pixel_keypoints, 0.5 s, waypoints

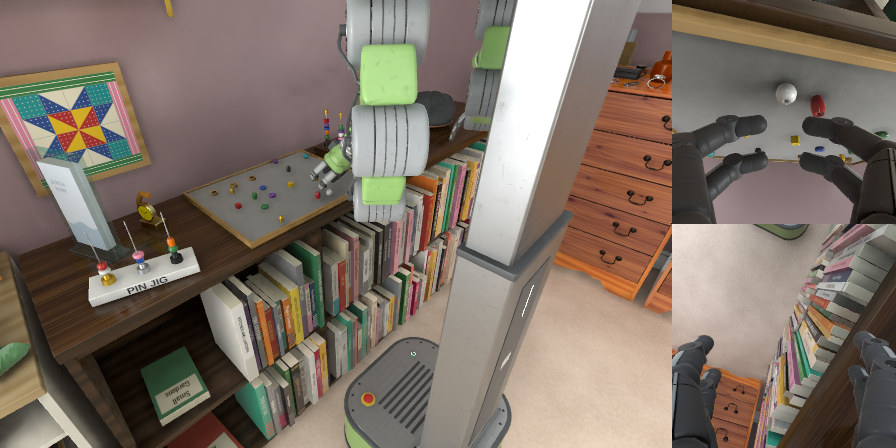R 482 -301 1271, 3 83 55, -93 -18 32, 126, tips 18 -74 147, 18 74 147, -18 74 147, -18 -74 147. L -38 -132 1098, -48 47 74, -58 46 -67, 29, tips 18 22 131, 18 -22 131, -18 -22 131, -18 22 131. Base. Camera 549, -3 -83 -55

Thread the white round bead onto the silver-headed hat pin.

R642318500 L506412515483451516491443511t500499500i500500500m500501500r500499500 B501499500
